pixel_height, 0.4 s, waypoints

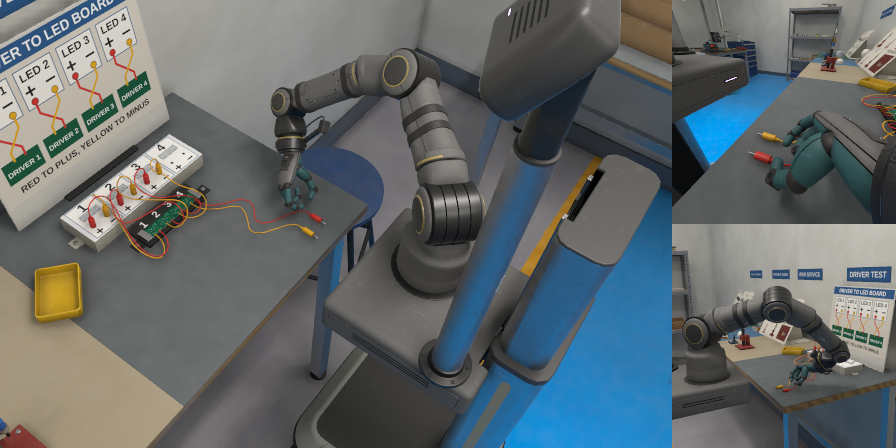R 17 1088 917, 55 74 -40, -59 0 -81, 10, tips 15 23 91, 15 56 92, 5 36 62. Base. Camera 1117, 6 78 62, 100 -7 0

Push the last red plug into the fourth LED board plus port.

R315219000500500501501t500500500i500500500m500501499 B500500500
